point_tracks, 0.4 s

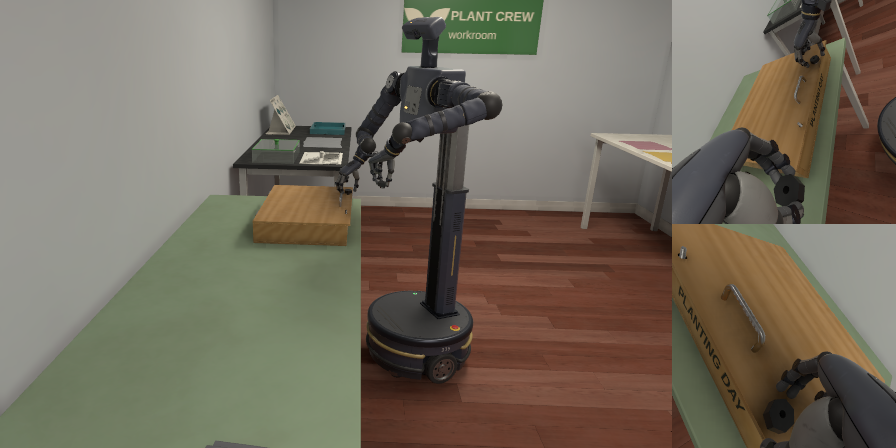R 57 -157 2472, -2 94 34, -90 13 -42, 52, tips 15 13 124, 24 80 125, 7 80 125, -10 40 66, -22 39 59. L 173 -155 1971, -2 94 33, 60 28 -75, 25, tips 16 -26 124, 24 -66 125, 5 -66 125, -10 -43 56, -22 -42 51. Base. Camera 1588, 2 -94 -33
0: (348.0, 163.4, 2.431)
1: (354.3, 188.0, 2.487)
2: (340.4, 189.7, 2.457)
3: (0.015, 0.013, 0.124)
4: (0.024, 0.080, 0.125)
5: (0.007, 0.080, 0.125)
6: (-0.010, 0.040, 0.066)
7: (-0.022, 0.039, 0.059)
10: (383.5, 148.5, 1.931)
11: (386.2, 182.1, 1.954)
12: (377.9, 179.4, 1.988)
13: (0.016, -0.026, 0.124)
14: (0.024, -0.066, 0.125)
15: (0.005, -0.066, 0.125)
16: (-0.010, -0.043, 0.056)
17: (-0.022, -0.042, 0.051)
base: (0.000, 0.000, 0.000)

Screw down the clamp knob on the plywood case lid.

0: (348.4, 163.2, 2.432)
1: (351.0, 186.9, 2.503)
2: (344.3, 190.6, 2.442)
4: (0.023, 0.080, 0.125)
7: (-0.021, 0.039, 0.059)
10: (383.5, 148.5, 1.931)
11: (384.8, 181.7, 1.959)
12: (379.2, 179.9, 1.982)
13: (0.016, -0.046, 0.119)
14: (0.022, -0.058, 0.123)
15: (0.005, -0.053, 0.120)
16: (-0.010, -0.043, 0.055)
17: (-0.021, -0.041, 0.051)
